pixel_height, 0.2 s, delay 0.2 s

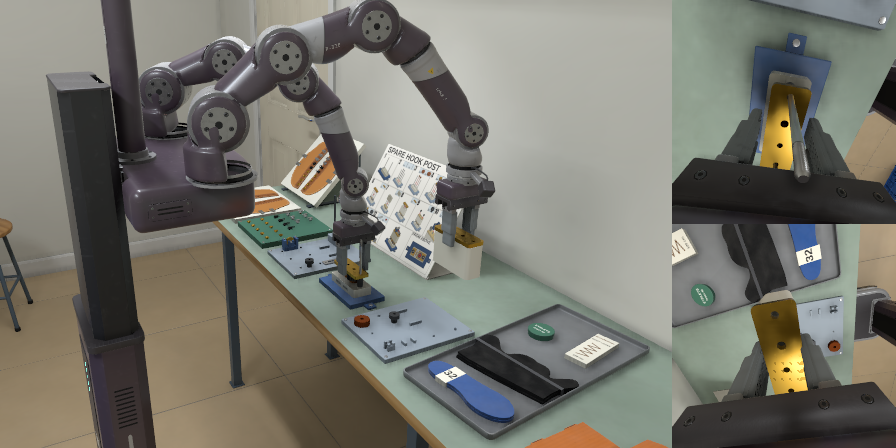R 252 483 1176, 0 100 1, -88 0 -48, 39. L 47 668 1425, 0 100 -1, -88 0 -48, 52. Base. Camera 742, 0 36 93, 100 -1 0

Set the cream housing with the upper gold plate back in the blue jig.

R457234263500500500461 L350260091500500500500 B500500500
